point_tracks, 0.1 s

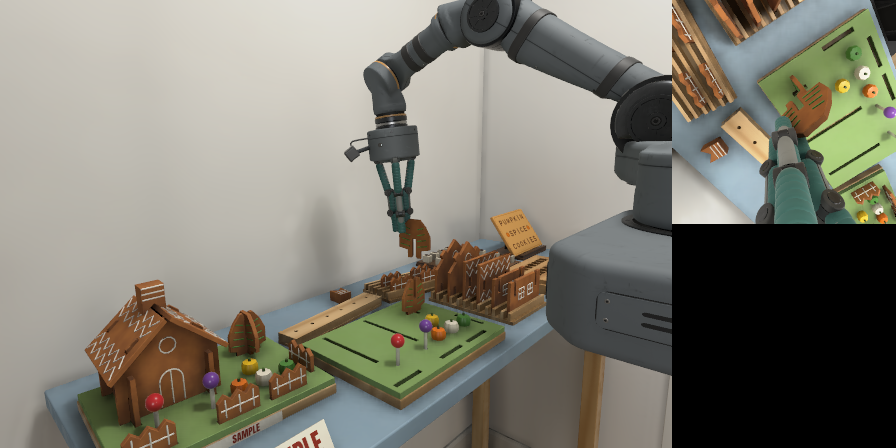R 135 4 929, 12 98 15, 79 0 -61, 9. Base. Camera 381, -4 -98 -19
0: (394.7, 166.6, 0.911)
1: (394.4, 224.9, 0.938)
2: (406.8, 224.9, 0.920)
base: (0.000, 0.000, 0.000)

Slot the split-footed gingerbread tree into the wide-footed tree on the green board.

0: (395.0, 175.2, 0.897)
1: (395.0, 234.2, 0.922)
2: (406.1, 234.7, 0.903)
